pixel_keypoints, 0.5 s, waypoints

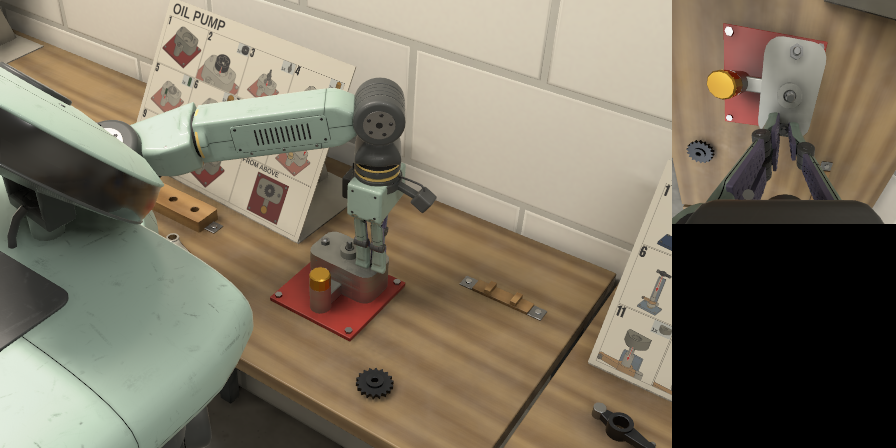R 57 46 1296, 0 79 62, 46 -55 70, 11. Base. Camera 914, 0 -79 -62

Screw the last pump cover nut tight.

R539447500531545509544546491 B500500500
